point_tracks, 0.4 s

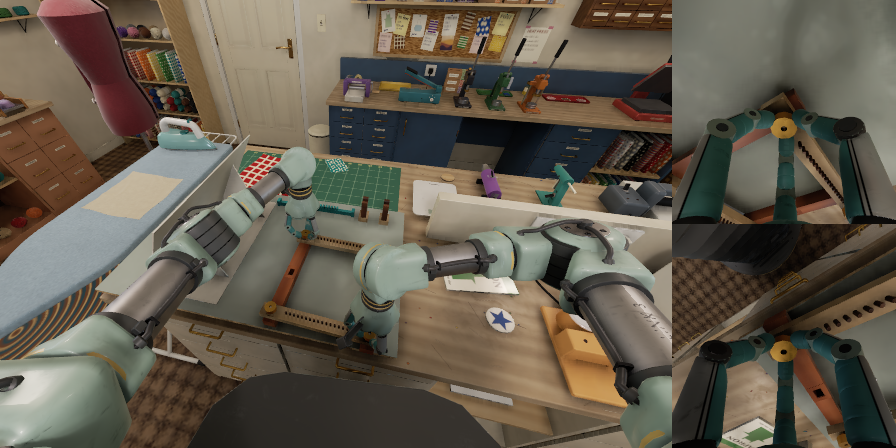R 75 241 578, 0 71 70, -29 -67 68, 22, tips 0 -20 145, 18 6 145, -15 11 145. L -93 25 794, 0 71 70, 30 -67 68, 21, tips 0 18 146, 15 -11 146, -18 -7 145. Base. Head 7 44. Camera 1541, 0 -71 -70
0: (374.6, 305.0, 0.493)
1: (372.5, 341.1, 0.563)
2: (365.4, 323.0, 0.592)
3: (0.000, -0.020, 0.145)
4: (0.018, 0.006, 0.145)
5: (-0.015, 0.011, 0.145)
10: (301.0, 200.9, 0.710)
11: (307.0, 226.7, 0.808)
12: (301.8, 236.1, 0.780)
13: (0.000, 0.018, 0.146)
14: (0.015, -0.011, 0.146)
15: (-0.018, -0.007, 0.145)
base: (0.000, 0.000, 0.000)
head: (0.114, 0.775)

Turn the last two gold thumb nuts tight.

0: (374.8, 305.7, 0.495)
1: (368.8, 338.2, 0.570)
2: (369.2, 326.2, 0.589)
3: (0.000, -0.005, 0.139)
4: (-0.006, 0.007, 0.135)
5: (-0.002, -0.009, 0.134)
10: (301.1, 201.8, 0.710)
11: (307.6, 229.7, 0.801)
12: (301.3, 234.5, 0.787)
13: (-0.001, 0.004, 0.140)
14: (0.003, 0.007, 0.137)
15: (0.005, -0.008, 0.135)
base: (0.000, 0.000, -0.001)
